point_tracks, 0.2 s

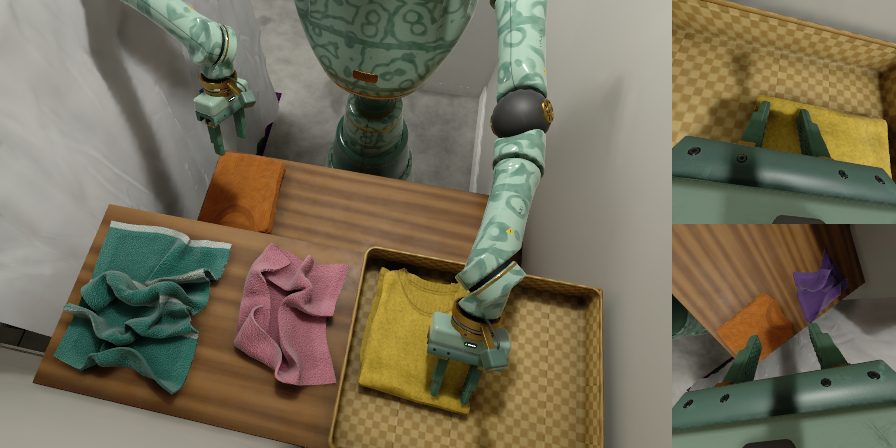R -225 -178 963, -1 70 72, -50 62 -61, 61. L 179 261 708, -16 91 39, -97 -23 12, 36. Base. Camera 1202, -3 -37 -93
0: (219.8, 88.3, 0.877)
1: (241.4, 130.1, 0.988)
2: (217.0, 149.4, 0.939)
10: (470.8, 326.8, 0.662)
11: (431.7, 384.7, 0.712)
12: (467.2, 394.3, 0.705)
base: (0.000, 0.000, 0.000)

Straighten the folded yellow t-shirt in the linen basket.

0: (219.7, 88.3, 0.877)
1: (241.3, 130.1, 0.988)
2: (217.0, 149.4, 0.939)
10: (469.8, 327.7, 0.667)
11: (431.0, 385.1, 0.717)
12: (466.2, 394.7, 0.710)
